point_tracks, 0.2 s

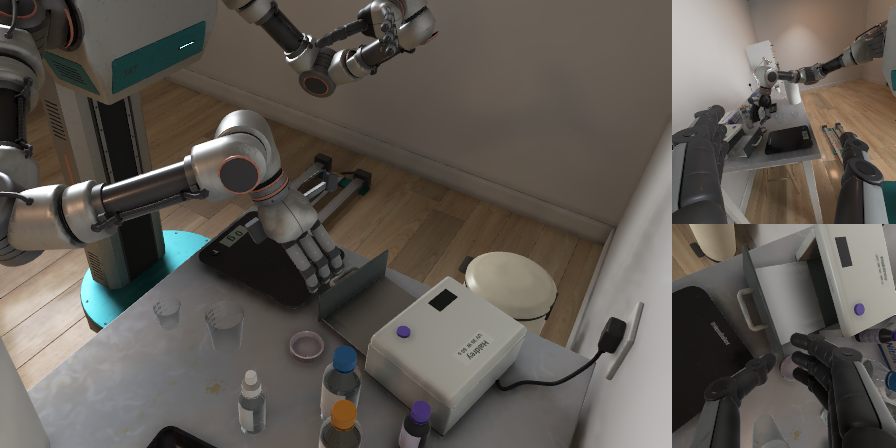R -29 72 902, 41 77 48, 48 27 -84, 17, tips 0 -18 145, 23 16 147, 0 16 147, -23 17 147. L 36 -354 1131, -49 59 -64, -84 -12 53, 126, tips 0 76 145, 23 -74 147, 0 -74 147, -23 -74 147. Camera 1495, 6 -76 -64
0: (280.9, 208.6, 0.844)
1: (311.1, 266.2, 0.917)
2: (321.9, 274.1, 0.886)
3: (0.000, -0.018, 0.145)
4: (0.023, 0.016, 0.147)
5: (0.000, 0.016, 0.147)
6: (-0.023, 0.017, 0.147)
10: (381.3, 16.7, 1.208)
11: (322.6, 41.2, 1.170)
12: (387.6, 37.5, 1.092)
13: (0.000, 0.076, 0.145)
14: (0.023, -0.074, 0.147)
15: (0.000, -0.074, 0.147)
16: (-0.023, -0.074, 0.147)

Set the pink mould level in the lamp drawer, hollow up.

0: (272.1, 231.1, 0.812)
1: (304.4, 280.6, 0.897)
2: (314.7, 292.5, 0.868)
4: (0.023, 0.017, 0.147)
6: (-0.023, 0.017, 0.146)
